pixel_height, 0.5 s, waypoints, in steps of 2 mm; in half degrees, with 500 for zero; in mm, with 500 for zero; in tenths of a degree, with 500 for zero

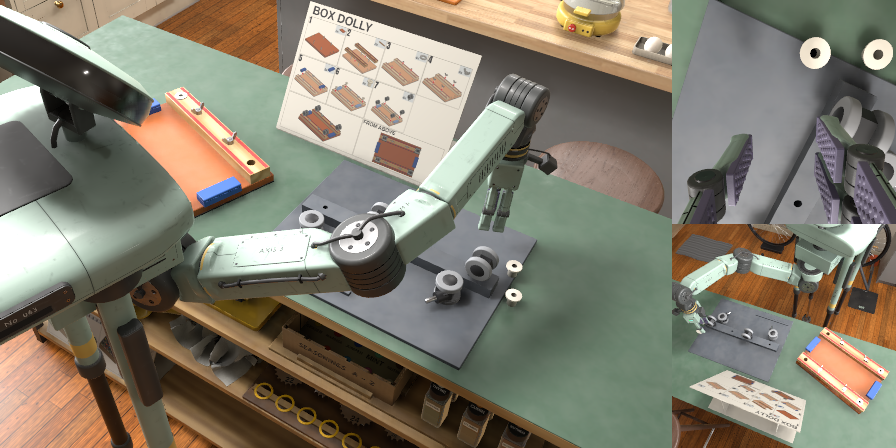R 306 879 947, -1 100 1, -15 1 -99, 42. Base. Camera 1894, 2 69 72, 100 -2 0

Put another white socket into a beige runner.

R520244485499499499500 B500500500
